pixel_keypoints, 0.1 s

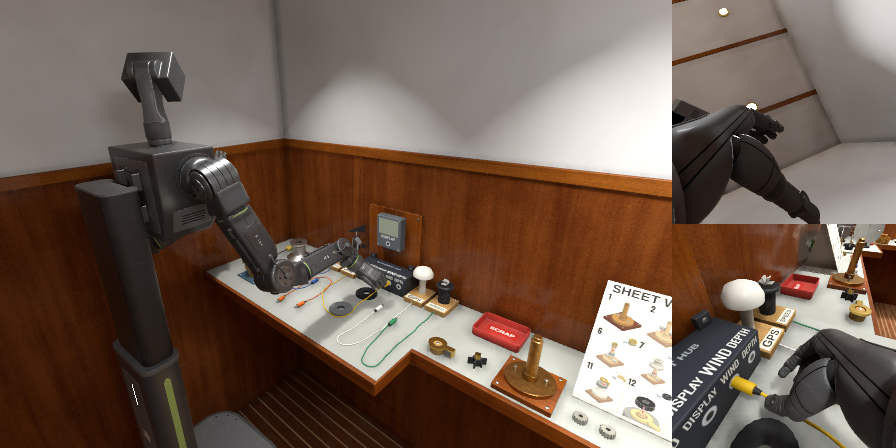R 158 211 1308, 37 58 72, 74 28 -61, 13, tips 12 21 105, 13 58 105, 5 36 62, -8 34 55, -18 32 48. L -441 -235 1359, -8 -90 43, -55 40 73, 81, tips 13 10 103, 18 -89 104, 3 -90 105, -11 -90 102, -24 -88 86. Base. Camera 731, -3 -94 -35

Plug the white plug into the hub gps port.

R525563459532586463542593456t500500500i500500500m500500501r500500500l500500501 L381446500
